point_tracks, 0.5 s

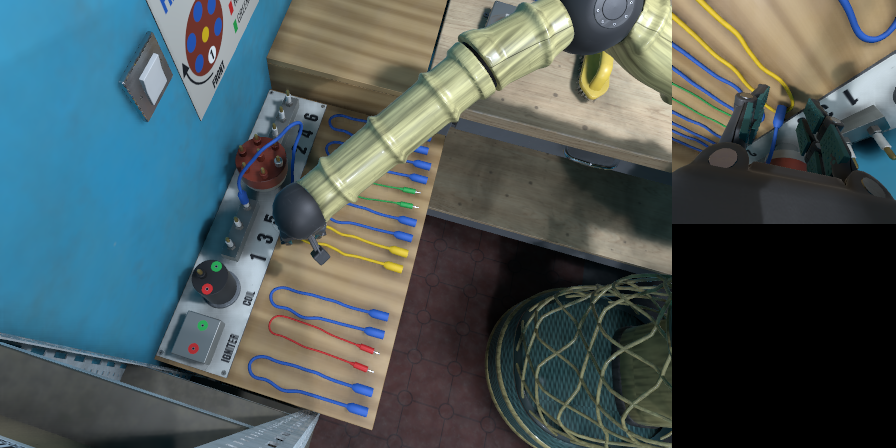R -70 10 938, -7 13 99, -97 21 -10, 48. Camera 953, 2 -36 -93
0: (300.1, 219.8, 0.819)
1: (316.8, 224.7, 0.941)
2: (283.9, 231.6, 0.935)

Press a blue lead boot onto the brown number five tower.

0: (299.4, 218.1, 0.828)
1: (312.3, 223.9, 0.950)
2: (287.0, 229.3, 0.944)
